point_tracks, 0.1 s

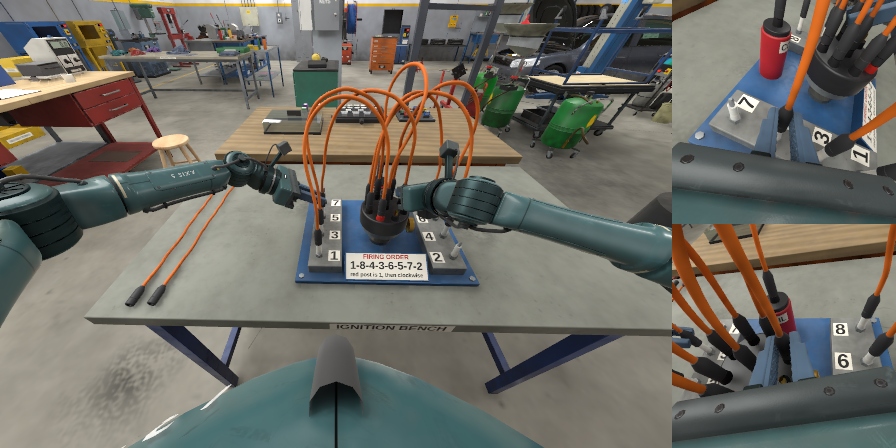R 164 -78 538, -21 -21 96, 97 -17 18, 15. L -44 -69 597, 83 24 50, 24 66 -71, 15. Base. Head 0 43. Camera 463, 0 -74 -68
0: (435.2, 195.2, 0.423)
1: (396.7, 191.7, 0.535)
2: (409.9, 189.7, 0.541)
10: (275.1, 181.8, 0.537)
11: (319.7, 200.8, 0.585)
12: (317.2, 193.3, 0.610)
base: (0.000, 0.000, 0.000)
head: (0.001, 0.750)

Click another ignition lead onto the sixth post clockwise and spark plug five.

0: (431.1, 201.0, 0.440)
1: (397.3, 198.8, 0.554)
2: (404.7, 197.7, 0.558)
10: (278.8, 189.3, 0.554)
11: (320.4, 207.2, 0.609)
12: (319.1, 203.0, 0.623)
head: (-0.001, 0.750)
